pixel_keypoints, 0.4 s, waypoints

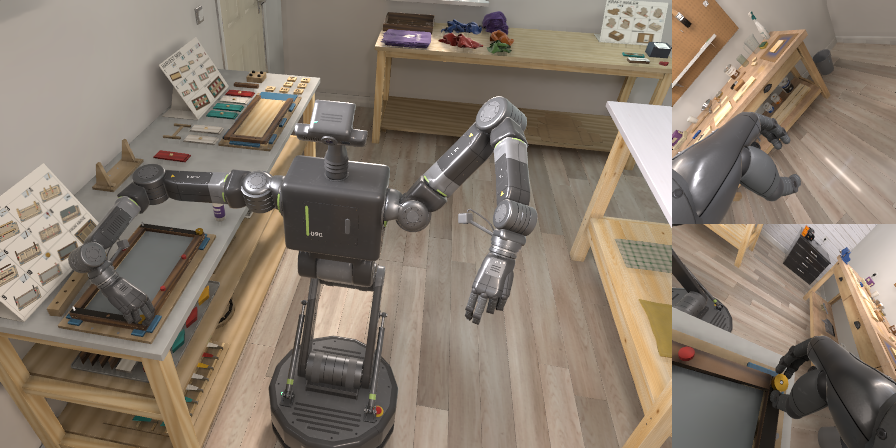R -541 258 1379, -1 79 62, 92 26 -31, 24, tips 15 27 124, 24 66 125, 6 66 125, -10 40 66, -21 39 60. L 323 192 1136, -2 79 62, 48 -54 69, 46, tips 15 -16 124, 24 -77 125, 6 -77 125, -10 -40 66, -22 -39 60. Base. Camera 1119, 1 -79 -62

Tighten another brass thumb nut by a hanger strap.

R295591500304633501307641499t502517495i499491498m500491497r500500498l500501498 L650566500643609502635640498t500500500i500501500m500500500r500500500l500500499 B500500500
